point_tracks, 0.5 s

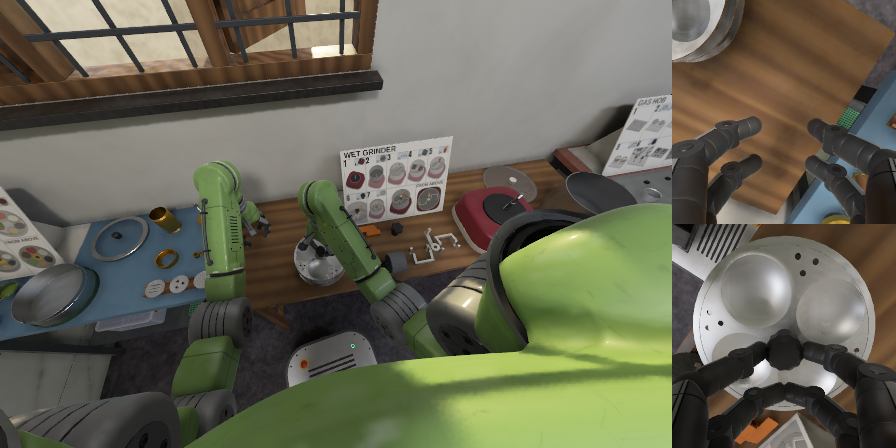R -39 73 733, 1 53 85, -80 -51 32, 25, tips 19 -20 146, 18 21 146, -18 5 141, -18 -5 141. L -263 35 716, 0 53 85, -80 51 -31, 37, tips 18 26 146, 18 -27 147, -18 -27 147, -18 27 147. Base. Camera 788, 0 -53 -85
0: (320.8, 226.3, 0.631)
1: (328.4, 248.9, 0.726)
2: (317.7, 241.5, 0.740)
3: (0.019, -0.020, 0.146)
4: (0.018, 0.021, 0.146)
5: (-0.018, 0.005, 0.141)
6: (-0.018, -0.005, 0.141)
10: (239.0, 212.6, 0.614)
11: (244.5, 238.7, 0.707)
12: (260.9, 229.3, 0.725)
13: (0.018, 0.026, 0.146)
14: (0.018, -0.027, 0.147)
15: (-0.018, -0.027, 0.147)
16: (-0.018, 0.027, 0.147)
base: (0.000, 0.000, 0.000)

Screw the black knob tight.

0: (320.6, 226.0, 0.631)
1: (329.6, 249.3, 0.725)
2: (316.3, 240.8, 0.741)
3: (0.019, -0.025, 0.146)
4: (0.018, 0.027, 0.146)
5: (-0.018, 0.011, 0.142)
6: (-0.018, -0.012, 0.142)
10: (239.0, 212.6, 0.615)
11: (244.5, 238.8, 0.707)
12: (261.0, 229.3, 0.725)
13: (0.018, 0.027, 0.146)
